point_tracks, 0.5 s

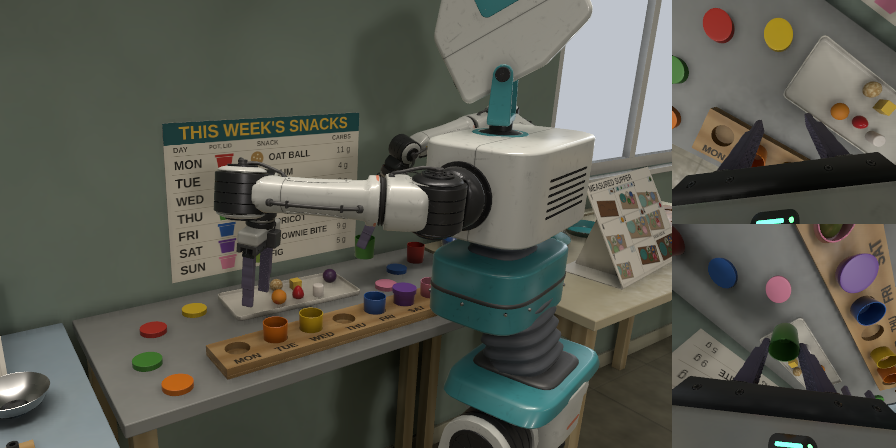R 73 40 1534, -36 86 35, -20 29 -94, 52. L -181 157 1339, -10 94 32, 29 -28 91, 75. Base. Camera 633, 2 -95 -30
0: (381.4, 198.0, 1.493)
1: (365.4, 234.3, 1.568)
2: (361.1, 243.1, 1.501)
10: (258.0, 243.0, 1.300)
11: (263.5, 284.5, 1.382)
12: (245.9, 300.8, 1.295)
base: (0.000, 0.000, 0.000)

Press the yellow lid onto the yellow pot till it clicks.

0: (372.9, 209.2, 1.384)
1: (355.9, 248.2, 1.456)
2: (351.3, 257.3, 1.394)
10: (228.0, 242.2, 1.329)
11: (233.0, 281.6, 1.414)
12: (210.4, 296.8, 1.330)
